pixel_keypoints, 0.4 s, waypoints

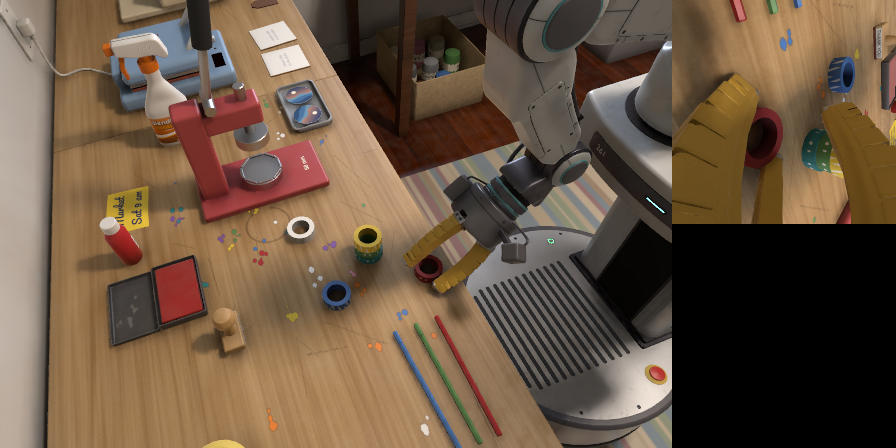R 130 65 724, -68 64 36, -63 -26 -73, 54. Camera 1409, -7 -60 -79

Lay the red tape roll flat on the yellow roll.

R646487501592568492574557510
